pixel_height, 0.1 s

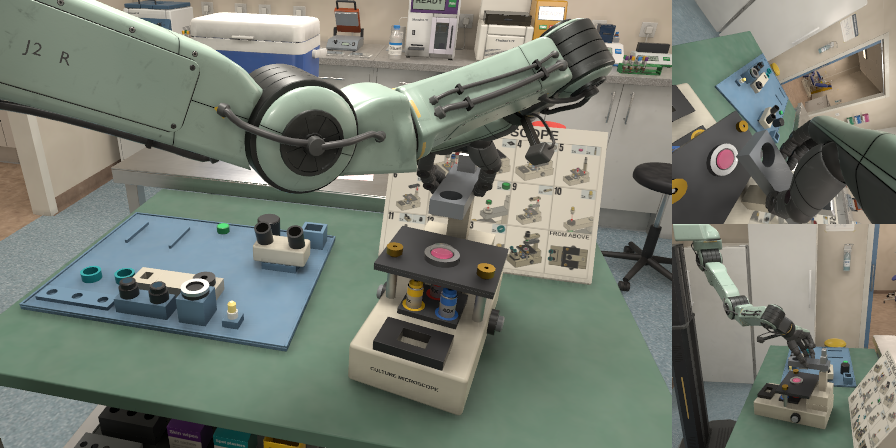R 192 306 753, 19 87 45, -92 0 39, 44, tips 20 21 149, 31 84 150, 8 84 150, -13 52 67. Camera 561, 1 45 89, 100 -3 0

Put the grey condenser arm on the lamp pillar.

R455185251500500500485t502532492i498483496m499485495r500500500
